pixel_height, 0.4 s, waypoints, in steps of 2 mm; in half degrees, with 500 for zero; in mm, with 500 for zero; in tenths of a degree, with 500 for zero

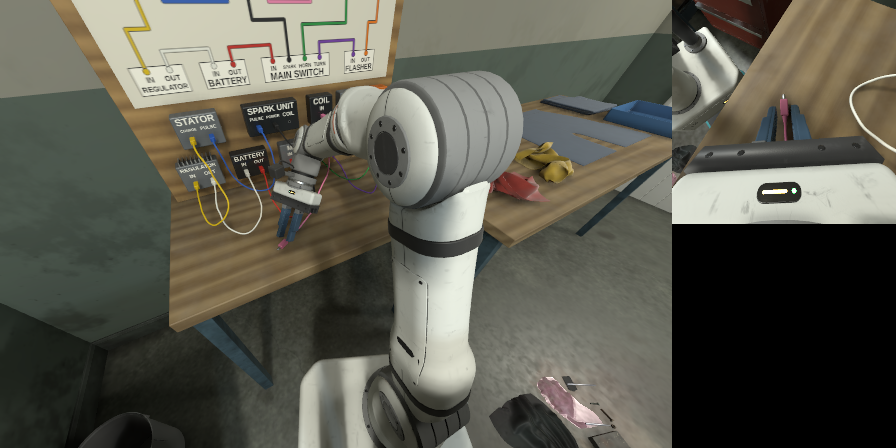R -124 409 379, -30 79 -54, -87 0 49, 20. Base. Camera 1255, 0 70 71, 100 0 0

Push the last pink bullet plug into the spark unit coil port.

R284239416500499500500 B500500500
